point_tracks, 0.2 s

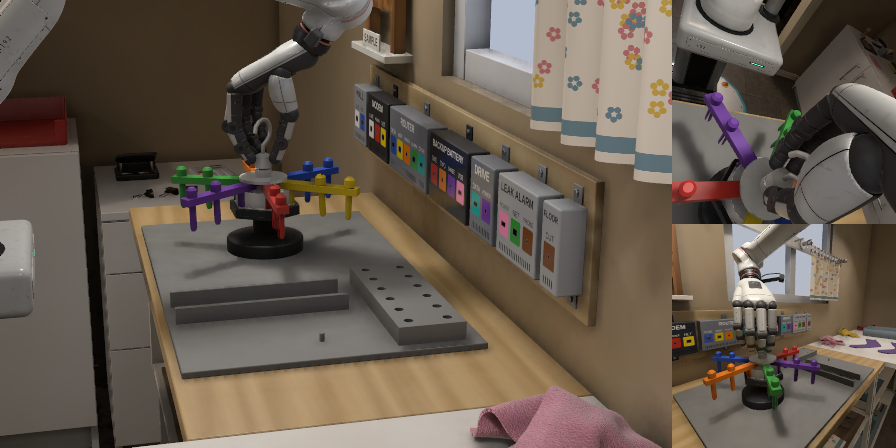R -123 -118 1856, 0 96 27, -96 -7 26, 20, tips 20 44 176, 30 84 178, 6 87 178, -17 81 173, -39 84 155. Base. Camera 583, 0 -96 -28
0: (259.3, 79.8, 1.824)
1: (272.2, 152.7, 1.851)
2: (249.2, 151.3, 1.862)
3: (0.020, 0.044, 0.176)
4: (0.030, 0.084, 0.178)
5: (0.006, 0.087, 0.178)
6: (-0.017, 0.081, 0.173)
7: (-0.039, 0.084, 0.155)
base: (0.000, 0.000, 0.000)

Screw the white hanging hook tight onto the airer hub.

0: (258.9, 80.4, 1.824)
1: (267.6, 153.0, 1.853)
2: (252.9, 152.1, 1.860)
3: (0.023, 0.059, 0.172)
4: (0.029, 0.077, 0.175)
5: (0.006, 0.082, 0.176)
